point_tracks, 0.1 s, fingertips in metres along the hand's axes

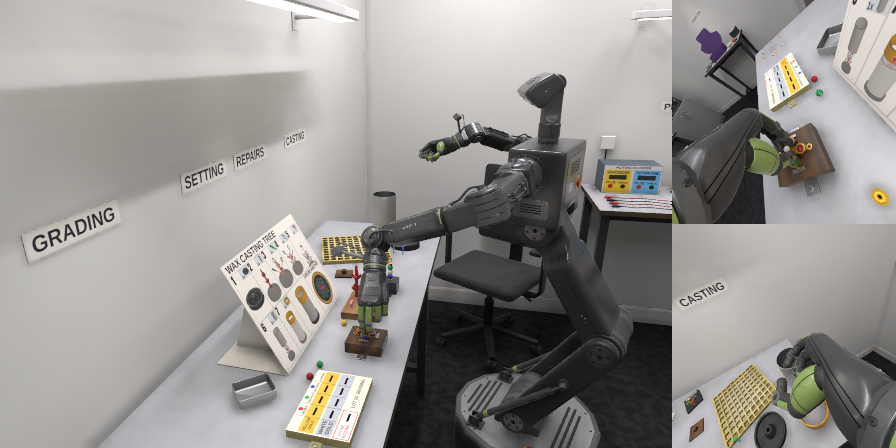R 353 -258 1907, -67 70 -22, -53 -25 81, 8, tips 18 30 106, 18 64 107, 6 43 74, -10 40 66, -21 39 59. L 80 260 1216, 4 95 30, 17 -30 94, 6, tips 19 -38 124, 23 -60 126, 6 -58 124, -10 -40 61, -21 -39 55. Base. Camera 697, -3 -95 -32
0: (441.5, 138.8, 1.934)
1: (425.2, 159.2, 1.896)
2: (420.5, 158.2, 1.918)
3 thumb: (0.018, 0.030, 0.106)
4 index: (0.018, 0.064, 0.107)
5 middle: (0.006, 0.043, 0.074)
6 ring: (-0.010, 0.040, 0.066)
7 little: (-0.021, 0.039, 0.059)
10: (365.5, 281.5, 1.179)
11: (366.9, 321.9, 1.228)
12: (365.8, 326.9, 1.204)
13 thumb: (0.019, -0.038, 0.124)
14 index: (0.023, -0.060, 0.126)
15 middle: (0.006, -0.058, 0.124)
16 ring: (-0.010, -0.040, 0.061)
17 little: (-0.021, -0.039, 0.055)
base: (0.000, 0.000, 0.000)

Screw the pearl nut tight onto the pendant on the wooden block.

0: (441.8, 138.8, 1.933)
1: (425.6, 159.2, 1.895)
2: (420.8, 158.2, 1.918)
4 index: (0.018, 0.063, 0.107)
10: (366.4, 282.5, 1.179)
11: (369.5, 323.5, 1.224)
12: (364.9, 326.7, 1.209)
13 thumb: (0.013, -0.049, 0.121)
14 index: (0.022, -0.049, 0.123)
16 ring: (-0.010, -0.041, 0.059)
17 little: (-0.021, -0.039, 0.053)
base: (0.000, 0.000, 0.001)
